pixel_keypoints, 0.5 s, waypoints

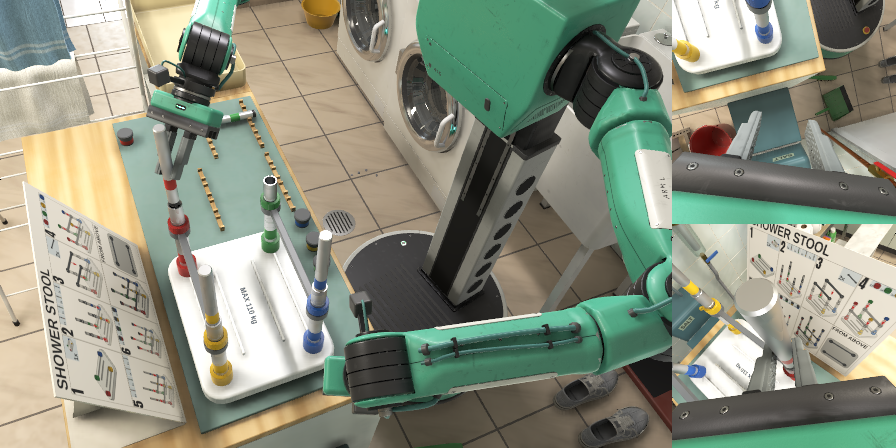R -281 -91 980, -32 94 13, -92 -34 17, 18. L 33 234 852, -7 33 94, 100 7 5, 50. Base. Camera 1906, 8 -62 -78

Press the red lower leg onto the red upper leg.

R354322507339427508329421505 L531726500 B500500500
